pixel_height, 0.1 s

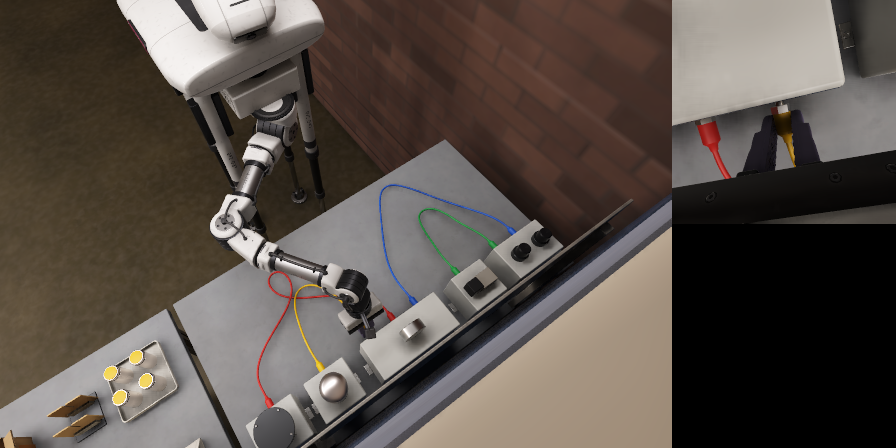R 36 1121 243, 17 95 -26, -84 0 -55, 17. Base. Camera 1177, -4 89 46, 100 5 0

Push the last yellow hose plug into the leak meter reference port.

R368332056500500500483 B500500500
